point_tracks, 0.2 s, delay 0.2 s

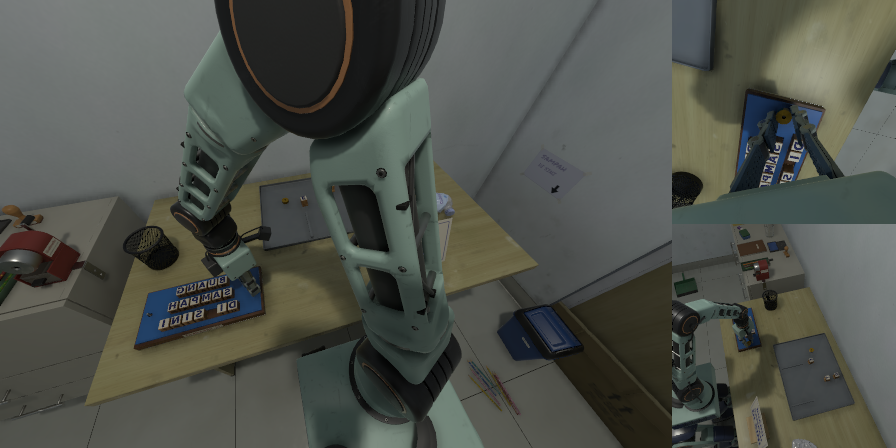R -226 159 588, -1 66 75, 72 53 -45, 25. Base. Camera 603, 0 -65 -76
0: (233.6, 259.3, 0.497)
1: (244.4, 278.3, 0.598)
2: (253.7, 289.4, 0.578)
base: (0.000, 0.000, 0.000)

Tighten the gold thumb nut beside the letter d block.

0: (233.9, 259.4, 0.497)
1: (250.5, 280.2, 0.594)
2: (248.1, 287.4, 0.581)
